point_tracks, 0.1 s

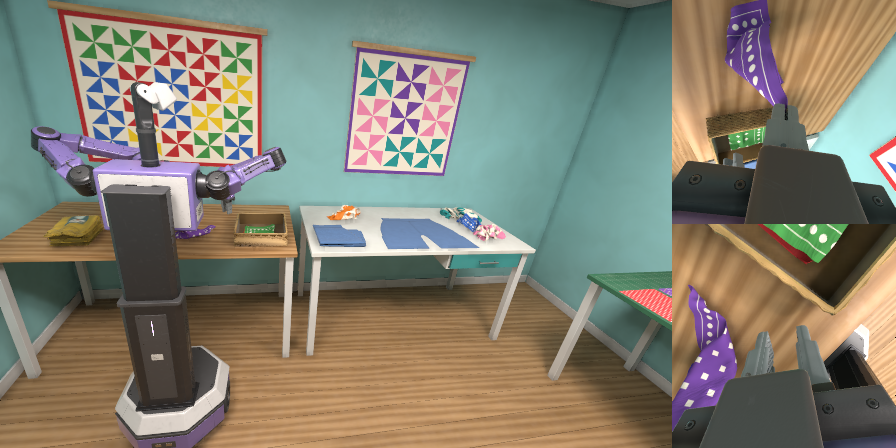R -597 -74 1776, -8 83 55, 81 38 -44, 27. L -904 -191 1702, 13 61 78, -17 -76 63, 1. Base. Camera 881, 9 -91 -39
0: (224.0, 190.1, 1.710)
1: (223.5, 207.9, 1.787)
2: (229.1, 211.0, 1.766)
10: (150.0, 169.8, 1.609)
11: (163.6, 185.3, 1.709)
12: (162.9, 188.1, 1.695)
base: (0.000, 0.000, 0.000)

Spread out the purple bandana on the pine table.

0: (223.7, 190.1, 1.711)
1: (223.0, 208.0, 1.786)
2: (229.2, 210.8, 1.769)
10: (154.1, 162.1, 1.616)
11: (167.3, 177.7, 1.717)
12: (167.5, 180.1, 1.706)
